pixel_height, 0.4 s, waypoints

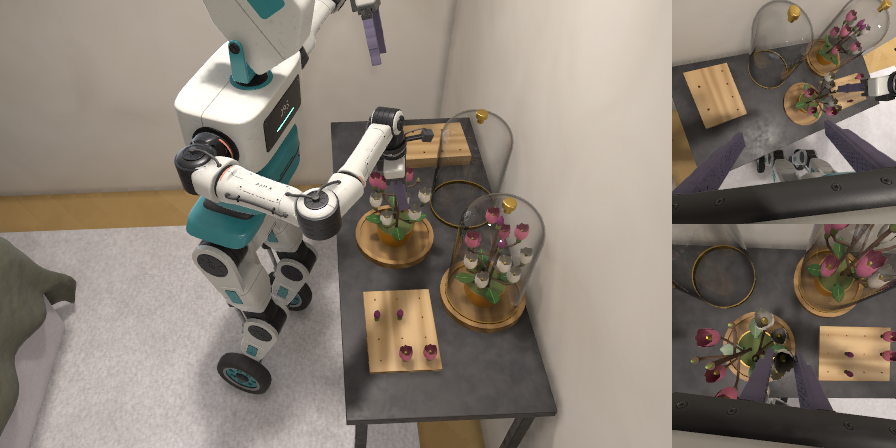R 158 1096 1039, 21 98 -2, -8 0 -100, 32. L 103 891 1386, 21 90 -37, -16 -34 -93, 128. Base. Camera 1336, -1 75 66, 100 1 0

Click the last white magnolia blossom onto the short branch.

R402202227500500500495 L378054445500500500501 B500500500
